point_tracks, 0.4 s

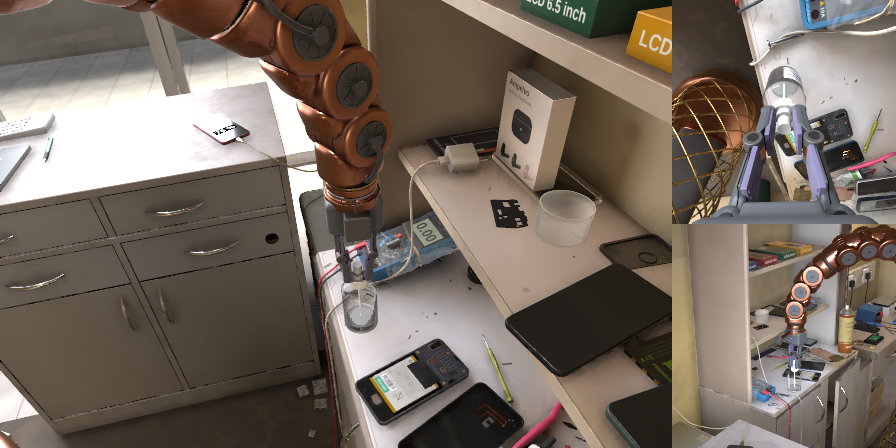R 31 64 663, 8 78 62, 99 -13 3, 18. Camera 1266, -8 -79 -61
0: (351.8, 199.7, 0.588)
1: (343.4, 269.4, 0.662)
2: (369.5, 266.0, 0.663)

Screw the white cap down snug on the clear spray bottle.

0: (351.6, 199.7, 0.588)
1: (340.6, 270.6, 0.660)
2: (372.3, 265.1, 0.664)
